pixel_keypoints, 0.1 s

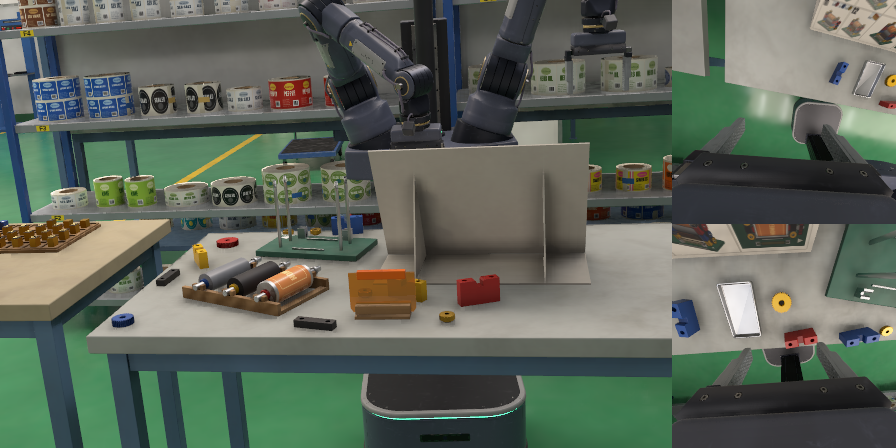R 191 -108 1963, 9 91 39, -98 2 19, 92. L 586 -307 1908, 8 96 26, -99 5 10, 110. Base. Camera 565, -8 -96 -26

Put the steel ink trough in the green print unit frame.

R598380491626453491577455492 L759213500729297500788290500
